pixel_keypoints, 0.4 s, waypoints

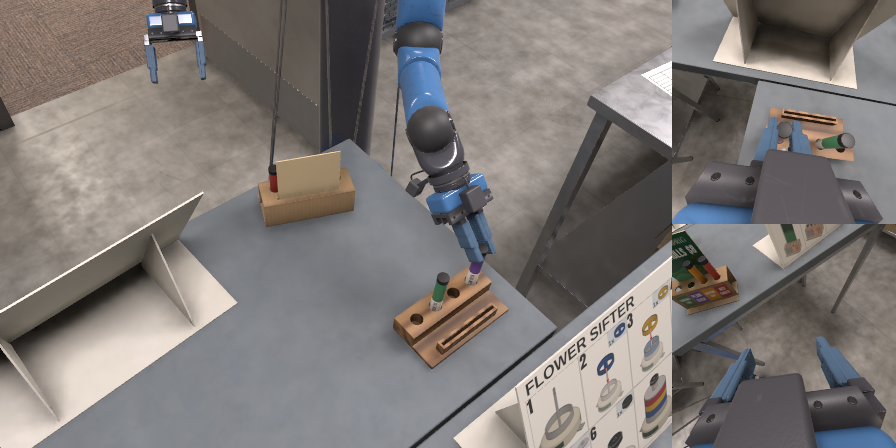R -327 -309 1281, 9 99 11, -99 11 -12, 88. L 244 45 1039, 41 89 20, -80 46 -40, 20. Base. Camera 1853, 2 -63 -78

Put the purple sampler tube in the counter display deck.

R336189500 L618406465637514466652499465 B500500500
